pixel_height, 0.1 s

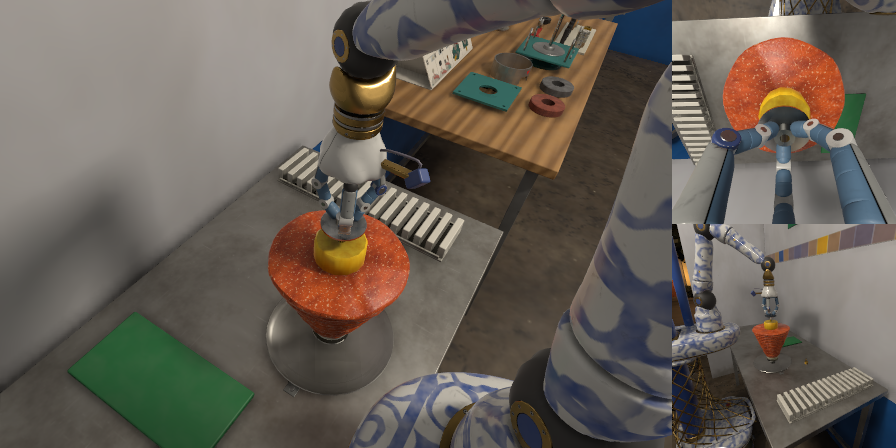R 45 435 448, -1 100 -1, -90 -1 -44, 16, tips 0 -15 146, 14 9 146, -15 8 146. Base. Camera 767, 5 71 70, 100 -7 0

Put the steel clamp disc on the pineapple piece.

R344216329500500500485t500519489i475489484m526486482 B500500500
